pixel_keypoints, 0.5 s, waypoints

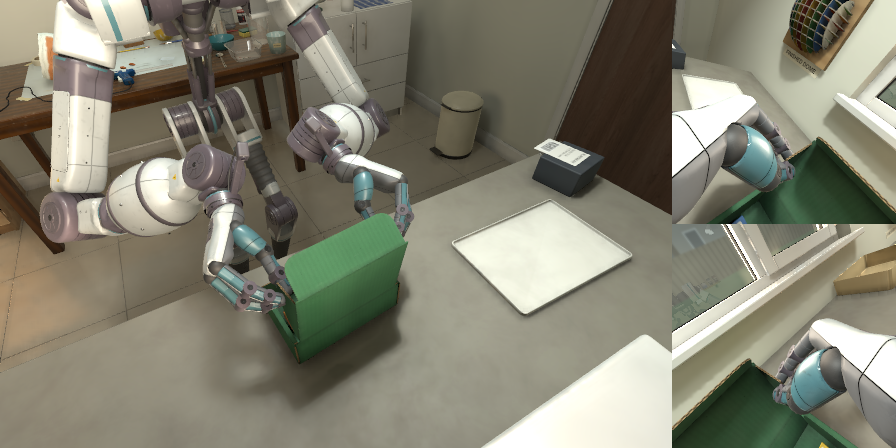R -91 107 573, 78 63 3, -47 62 -63, 0, tips 23 46 153, 30 69 154, 6 64 154. L 92 19 650, 9 95 -28, -100 9 -3, 0, tips 22 -45 153, 30 -68 155, 6 -64 154. Base. Camera 1420, -5 -72 -69

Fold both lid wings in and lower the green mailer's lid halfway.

R386522608443581583436593585t500516494i500490496m500494497 L520433575526516561537514562t501486495i499512495m500504498 B500500500
